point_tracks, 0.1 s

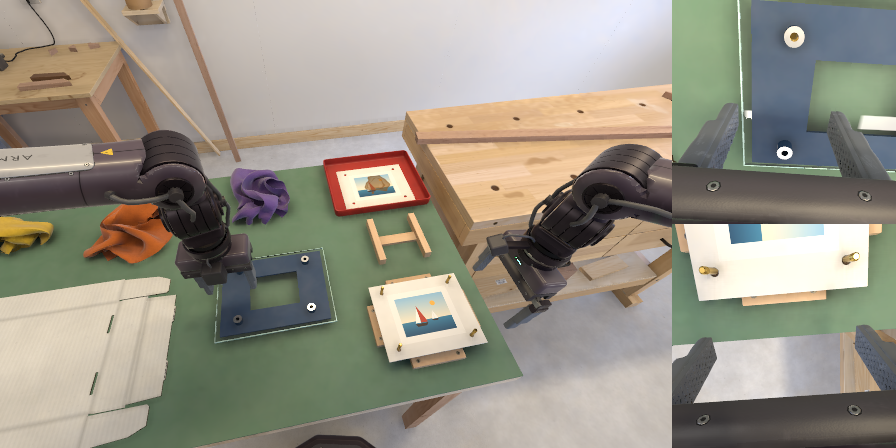R 299 129 593, -17 66 73, -19 -75 63, 110. L -199 114 598, 0 64 77, 99 -12 10, 70. Base. Head 2 50. Camera 602, 0 -64 -77
0: (535.1, 254.2, 0.505)
1: (513.1, 324.6, 0.552)
2: (478.0, 262.7, 0.634)
10: (210.8, 246.5, 0.506)
11: (254.1, 280.1, 0.603)
12: (205.6, 286.6, 0.594)
base: (0.000, 0.000, 0.000)
head: (0.036, 0.872)

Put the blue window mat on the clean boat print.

0: (535.2, 254.3, 0.505)
1: (513.1, 324.6, 0.552)
2: (478.0, 262.8, 0.634)
10: (209.6, 248.3, 0.511)
11: (252.7, 280.6, 0.609)
12: (204.6, 288.4, 0.598)
